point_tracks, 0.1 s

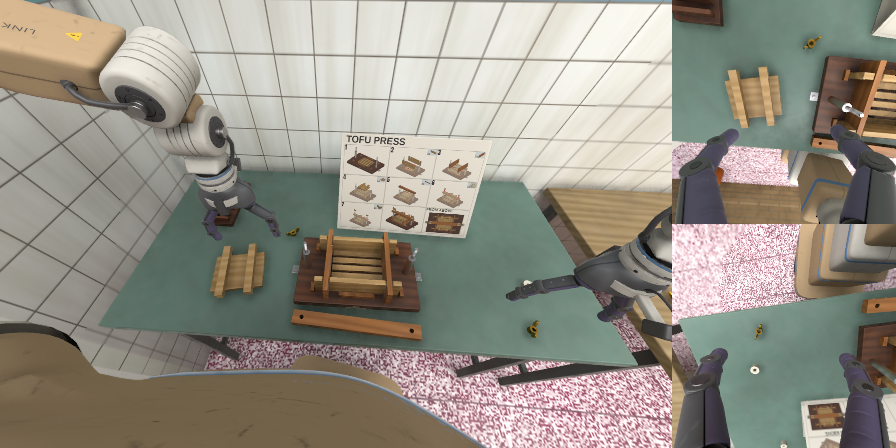R 398 145 416, 0 62 78, -97 -19 15, 126, tips 0 -74 146, 0 74 147. L -192 20 501, 0 62 79, 100 -5 4, 108, tips 0 63 146, 0 -62 147. Base. Head 14 52. Camera 596, 0 -62 -78
0: (623.5, 274.0, 0.322)
1: (605.4, 314.6, 0.405)
2: (513.8, 294.4, 0.428)
3: (0.000, -0.074, 0.146)
4: (0.000, 0.074, 0.147)
10: (224.6, 192.0, 0.407)
11: (275.5, 230.8, 0.504)
12: (215.2, 234.2, 0.499)
13: (0.000, 0.063, 0.146)
14: (0.000, -0.062, 0.147)
base: (0.000, 0.000, 0.000)
head: (0.248, 0.900)

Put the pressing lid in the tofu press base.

0: (623.1, 273.8, 0.322)
1: (605.1, 314.4, 0.405)
2: (513.5, 294.3, 0.428)
10: (207.2, 204.8, 0.437)
11: (258.3, 238.6, 0.535)
12: (200.6, 243.4, 0.527)
13: (0.000, 0.062, 0.146)
14: (0.000, -0.062, 0.146)
